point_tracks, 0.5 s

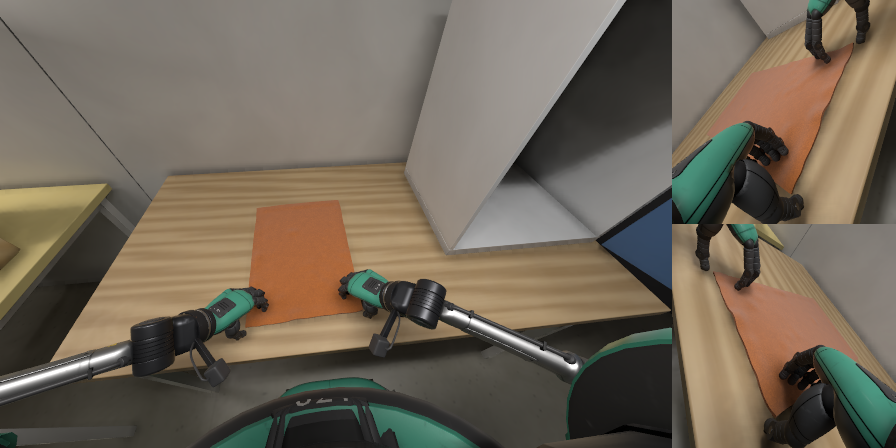R 50 200 563, -8 61 79, -73 -58 37, 53, tips 15 13 124, 21 81 126, 4 81 125, -13 81 121, -28 84 109. L -201 231 538, 4 60 80, -50 70 -51, 53, tips 15 -13 124, 21 -81 125, 4 -81 125, -13 -82 121, -28 -83 109. Base. Head -6 46. Camera 1375, 0 -66 -75
0: (363.6, 283.8, 0.468)
1: (366.1, 313.1, 0.550)
2: (344.0, 292.5, 0.577)
3: (0.015, 0.013, 0.124)
4: (0.021, 0.081, 0.126)
5: (0.004, 0.081, 0.125)
6: (-0.013, 0.081, 0.121)
7: (-0.028, 0.084, 0.109)
10: (231.3, 302.9, 0.443)
11: (240.8, 333.4, 0.520)
12: (261.6, 305.5, 0.557)
13: (0.015, -0.013, 0.124)
14: (0.021, -0.081, 0.125)
15: (0.004, -0.081, 0.125)
16: (-0.013, -0.082, 0.121)
17: (-0.028, -0.083, 0.109)
base: (0.000, 0.000, 0.000)
head: (-0.100, 0.798)

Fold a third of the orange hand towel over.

0: (363.4, 284.5, 0.471)
1: (365.8, 313.4, 0.553)
2: (344.2, 293.3, 0.579)
3: (0.015, 0.016, 0.124)
4: (0.021, 0.078, 0.126)
5: (0.004, 0.079, 0.125)
6: (-0.013, 0.079, 0.121)
7: (-0.028, 0.081, 0.109)
10: (231.3, 303.8, 0.445)
11: (241.0, 333.7, 0.523)
12: (261.5, 306.0, 0.560)
13: (0.016, -0.015, 0.125)
14: (0.021, -0.079, 0.125)
15: (0.004, -0.079, 0.125)
16: (-0.013, -0.079, 0.121)
17: (-0.028, -0.081, 0.109)
